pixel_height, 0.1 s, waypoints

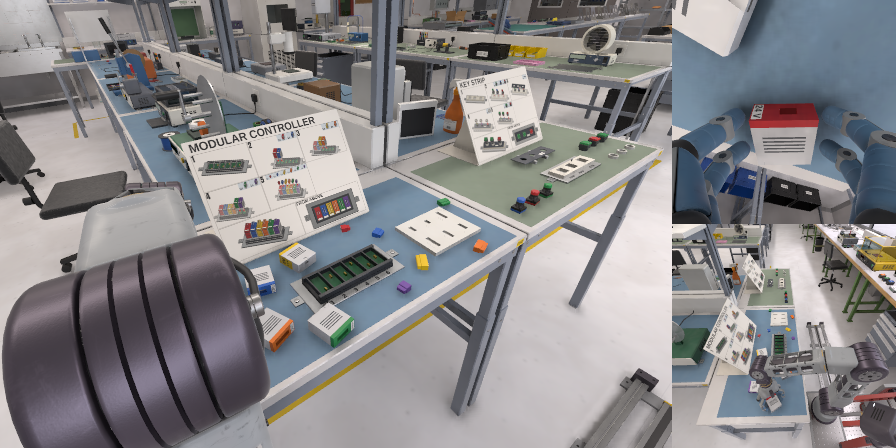R -309 498 391, -10 97 -23, 92 0 -40, 72, tips 18 -44 147, 18 44 146, -18 44 146, -18 -44 146. Base. Camera 520, -2 55 83, 100 4 0

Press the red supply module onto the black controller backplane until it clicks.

R172340022499501501478t500512500i500488500m500488500r500511500
